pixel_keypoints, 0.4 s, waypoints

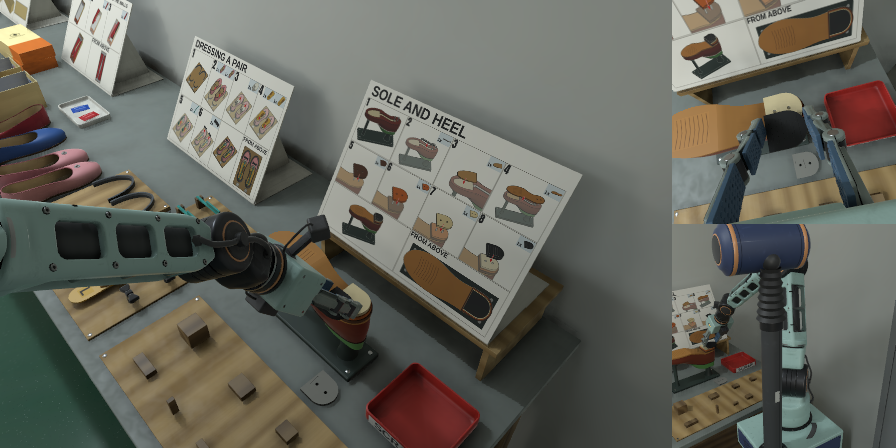R -1 109 778, 47 30 83, 69 47 -55, 51. Base. Camera 797, -1 -75 -66

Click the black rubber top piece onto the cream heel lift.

R472564529499576520527608526 B500500500
